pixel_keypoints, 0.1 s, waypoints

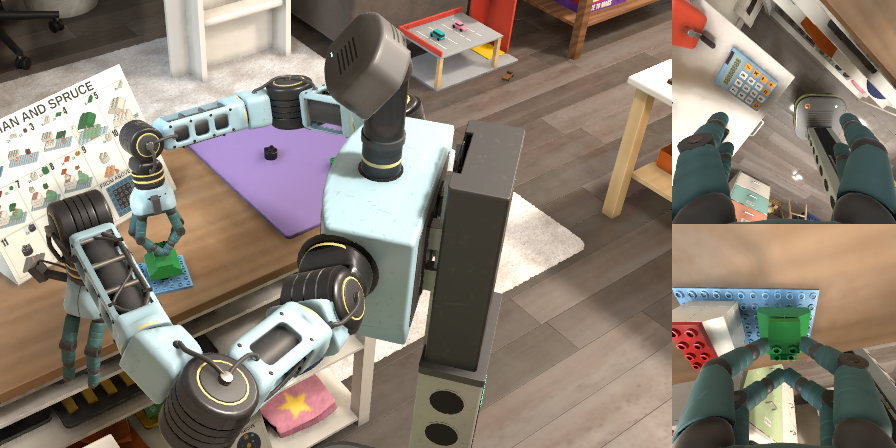R -339 46 1748, 8 90 42, 93 -22 30, 24, tips 18 -20 130, 19 21 131, -19 5 126, -19 -5 126. L -330 167 1277, -3 78 63, 27 -60 75, 112, tips 19 66 131, 19 -66 131, -19 -66 131, -19 66 131. Base. Camera 1231, 3 -78 -63

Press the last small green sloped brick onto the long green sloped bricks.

R315452500319538502334533500t500528487i501454468m500473480r500527480 L257580500289627500246723500 B500500500
